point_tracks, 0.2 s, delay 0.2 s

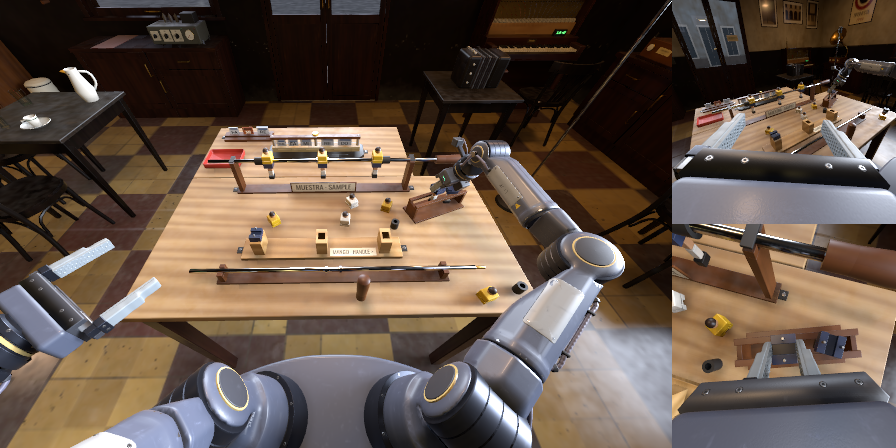R 357 -128 839, -18 24 95, 93 -28 24, 33. L -339 68 390, 51 -57 64, 84 49 -23, 110. Base. Head 0 50. Camera 674, 0 -64 -77
0: (461.2, 170.8, 0.725)
1: (431.4, 188.0, 0.833)
2: (444.1, 184.3, 0.846)
10: (25.3, 328.6, 0.313)
11: (151.3, 287.6, 0.374)
12: (100.0, 244.5, 0.405)
base: (0.000, 0.000, 0.000)
head: (-0.002, 0.872)

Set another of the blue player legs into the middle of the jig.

0: (463.9, 165.4, 0.710)
1: (434.4, 183.3, 0.819)
2: (444.9, 180.3, 0.829)
10: (25.4, 328.6, 0.313)
11: (151.3, 287.6, 0.375)
12: (99.9, 244.5, 0.405)
